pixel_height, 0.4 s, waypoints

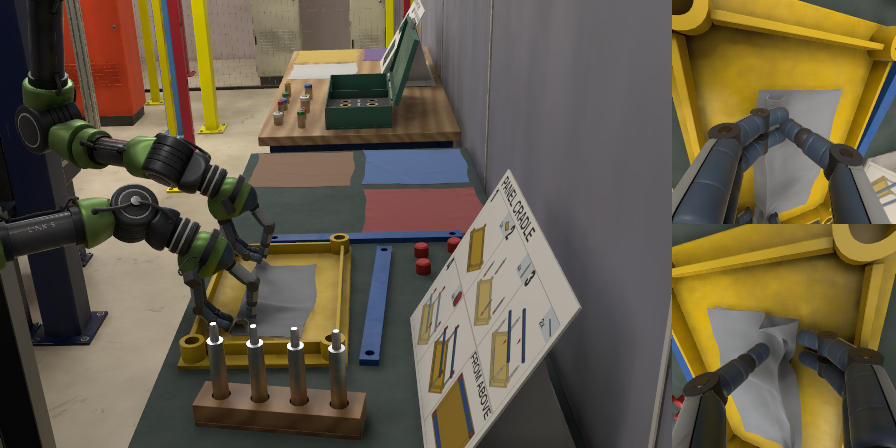R -188 632 1088, 36 93 -2, -93 36 3, 27, tips 0 -22 146, 12 21 147, -12 22 146. L -167 612 1278, 36 93 -1, 93 -36 -3, 0, tips 0 4 144, 12 -4 146, -12 -4 146. Base. Camera 668, -2 40 92, 100 4 0

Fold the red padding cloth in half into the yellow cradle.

R235303056501500501516t500492500i500509500m500508500 L259243073500501507525t500520502i500482501m500482501
